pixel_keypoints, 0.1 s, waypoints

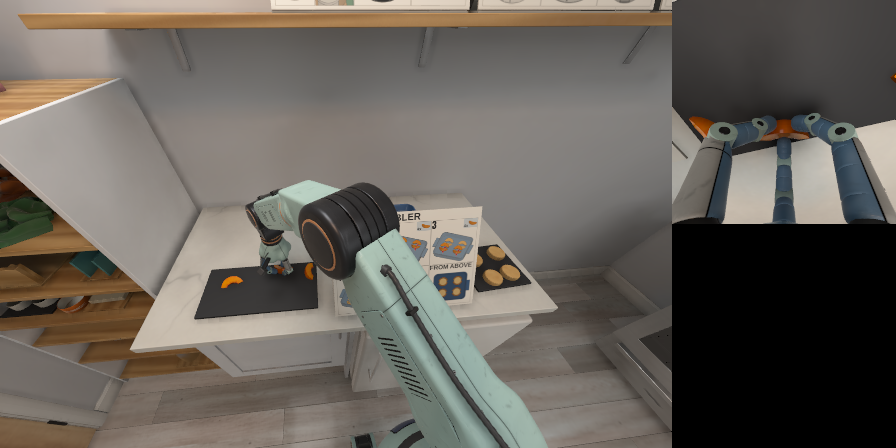R -185 150 752, -1 72 70, -76 -46 46, 21, tips 0 -18 146, 16 9 146, -16 9 146. Base. Camera 656, 0 -72 -69

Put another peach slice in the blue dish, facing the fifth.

R445524516454562520447557509t500500500i499500499m501500499 B500500500
